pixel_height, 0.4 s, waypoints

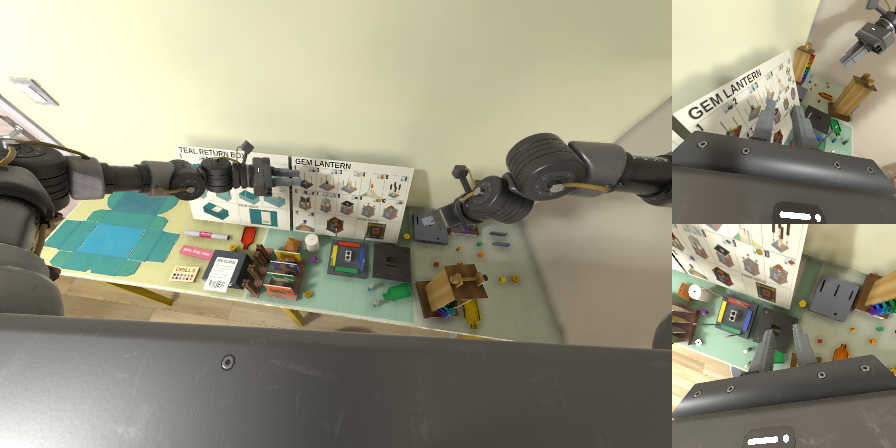R 262 508 337, -17 90 40, 92 -1 40, 26. L -117 490 471, 94 28 22, 23 -1 -97, 25. Base. Camera 798, 0 85 53, 100 0 0

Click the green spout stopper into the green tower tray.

R459229189490501496500 L296177309500500500500 B500500500
